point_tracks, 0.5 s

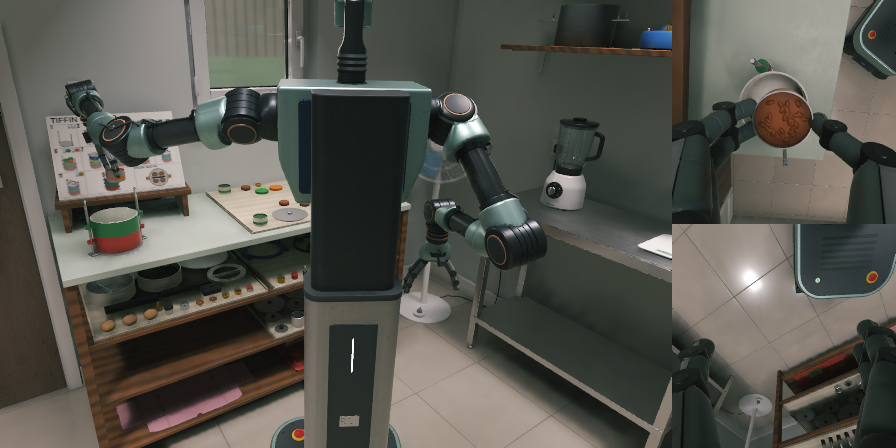R 278 182 1345, -3 92 38, -100 0 -8, 126, tips 0 -75 146, 12 74 147, -12 74 147. L -683 -166 1418, 15 86 49, 58 32 -75, 46, tips 0 32 145, 12 -32 147, -12 -31 146. Base. Camera 1465, 3 -93 -38
0: (434.6, 248.2, 1.300)
1: (454.5, 284.9, 1.351)
2: (405.5, 285.7, 1.339)
3: (0.000, -0.075, 0.146)
4: (0.012, 0.074, 0.147)
5: (-0.012, 0.074, 0.147)
10: (97.7, 131.9, 1.360)
11: (115.6, 171.7, 1.394)
12: (110.8, 166.7, 1.443)
13: (0.000, 0.032, 0.145)
14: (0.012, -0.032, 0.147)
15: (-0.012, -0.031, 0.146)
base: (0.000, 0.000, 0.000)

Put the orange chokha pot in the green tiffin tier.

0: (434.6, 247.9, 1.303)
1: (454.4, 284.7, 1.354)
2: (405.5, 285.4, 1.342)
10: (98.7, 131.9, 1.364)
11: (115.8, 171.1, 1.403)
12: (112.1, 167.3, 1.441)
13: (0.000, 0.015, 0.141)
14: (0.012, -0.018, 0.144)
15: (-0.012, -0.019, 0.143)
base: (0.001, 0.000, -0.001)
